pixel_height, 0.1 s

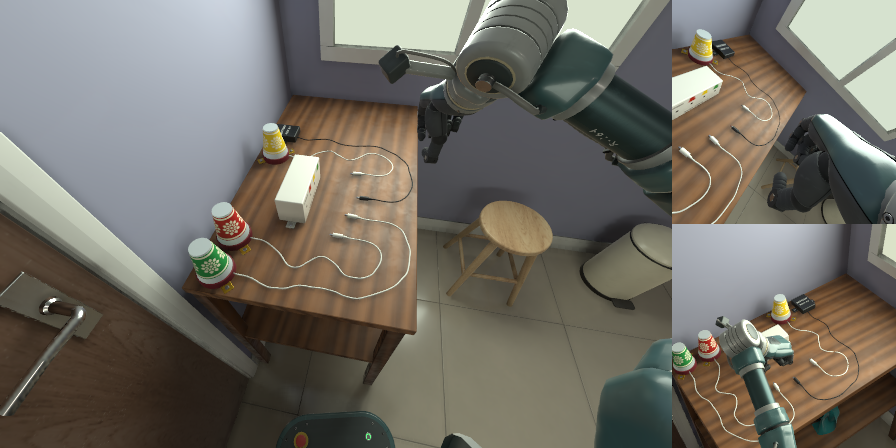R 151 293 395, 0 100 -1, 4 1 100, 19, tips 17 23 106, 17 70 108, 6 44 74, -10 40 66, -22 39 60. Camera 584, 0 79 62, 100 0 0

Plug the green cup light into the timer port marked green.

R407156262501503500499t500499500i500496500m500500500r500500500l500500500
